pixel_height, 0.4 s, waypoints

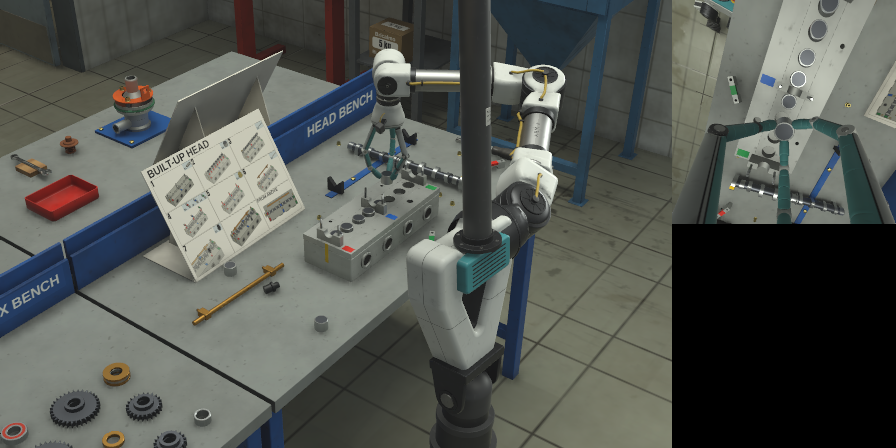R 113 1223 2118, 0 100 0, -68 0 73, 26, tips 0 -19 199, 17 10 199, -17 10 200. Base. Camera 1388, -1 54 84, 100 2 0

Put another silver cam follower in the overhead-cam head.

R388184126501502499485t500514496i483490494m518488493 B500500500
